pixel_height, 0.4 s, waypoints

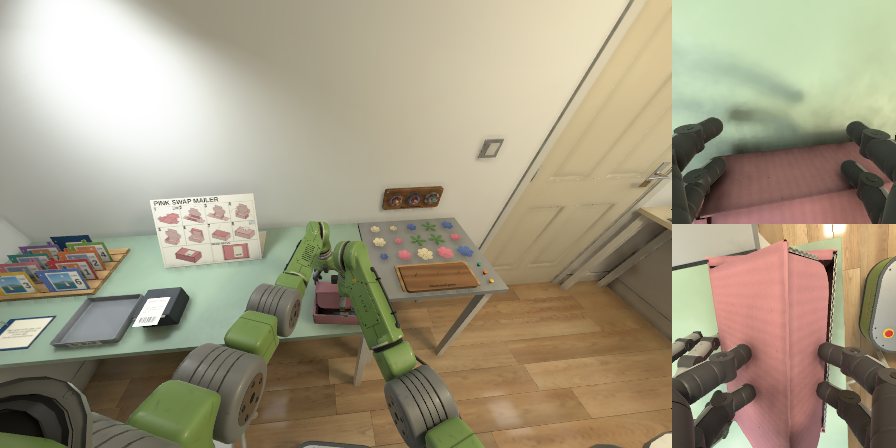R 40 677 412, 1 98 17, -2 17 -98, 52, tips 19 -33 146, 18 35 146, -18 35 147, -18 -33 145. L -10 756 532, 21 98 -3, 98 -21 -4, 100, tips 18 58 147, 18 -58 147, -18 -58 147, -18 58 146. Base. Camera 802, 0 66 75, 100 0 0

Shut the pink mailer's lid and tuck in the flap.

R347295119499500500480t500504500i500491499m500491498r500505500 L333278045500500500501t500500500i500500500m500500500r500500500 B500500500
